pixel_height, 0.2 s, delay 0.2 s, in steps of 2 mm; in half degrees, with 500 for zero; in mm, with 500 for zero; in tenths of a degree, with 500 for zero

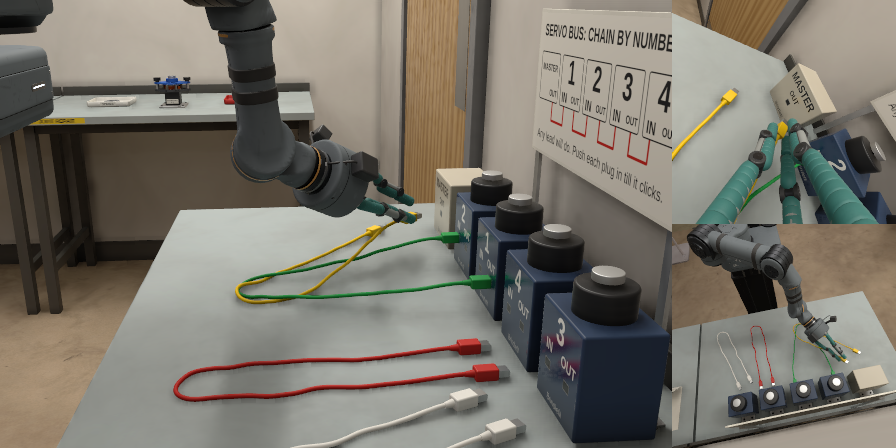R 103 320 1062, 68 46 58, 35 -89 29, 19. Base. Camera 1195, 0 31 95, 100 1 0

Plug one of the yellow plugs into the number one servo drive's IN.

R412224440500536499481
